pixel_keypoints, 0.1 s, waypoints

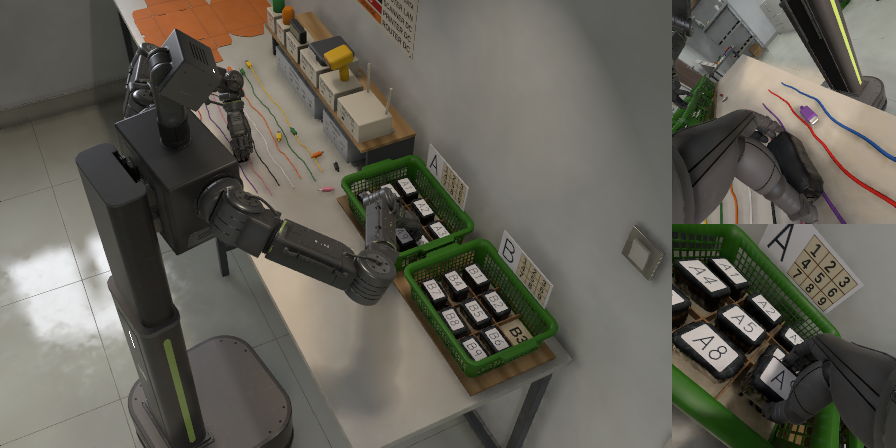R 178 32 2004, -6 69 72, 87 -32 37, 42, tips 12 10 104, 17 64 105, 3 64 106, -10 65 102, -23 63 92. L -311 -241 2323, -1 69 73, -30 -69 65, 81, tips 13 14 102, 17 -92 103, 3 -93 104, -11 -93 100, -24 -91 83. Base. Camera 2370, 1 -68 -73

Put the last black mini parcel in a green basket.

R569483511556533512571524510t500505500i500498500m500498500r500498499l501499500 L397343503398374502404401505t500486502i500509502m500514501r500512502l501512507 B500500501
